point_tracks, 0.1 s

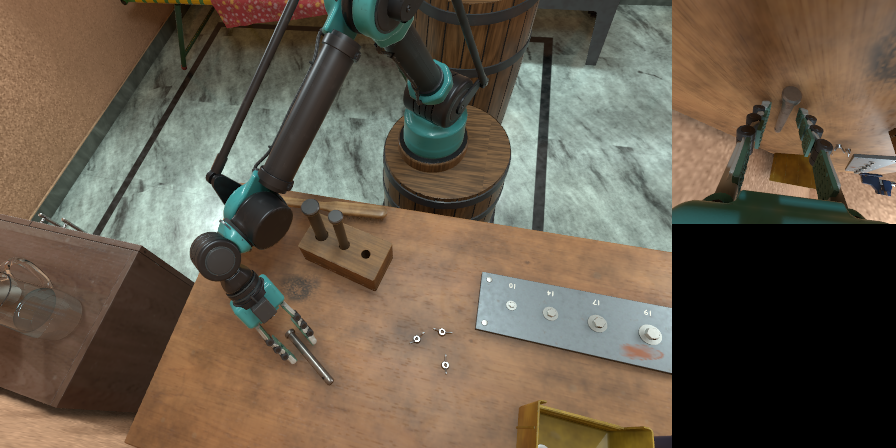R -76 241 776, 51 73 45, 73 -64 22, 40. Camera 803, -15 -46 -88
0: (261.3, 305.4, 0.722)
1: (285.7, 354.7, 0.769)
2: (308.4, 333.2, 0.782)

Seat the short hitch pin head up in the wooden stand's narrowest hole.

0: (261.3, 305.4, 0.722)
1: (293.3, 347.4, 0.774)
2: (300.9, 340.3, 0.778)
